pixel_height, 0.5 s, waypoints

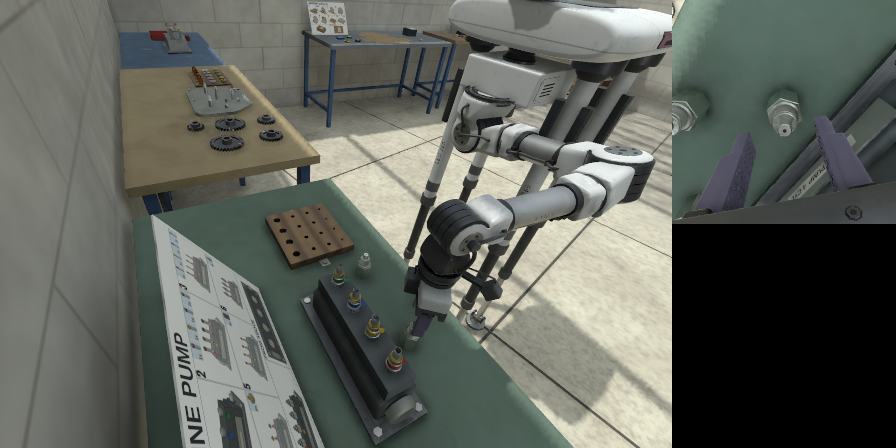R 197 505 348, 0 100 0, -22 0 -98, 49. Base. Camera 596, 5 64 77, 100 -8 0

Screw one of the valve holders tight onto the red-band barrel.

R410333030
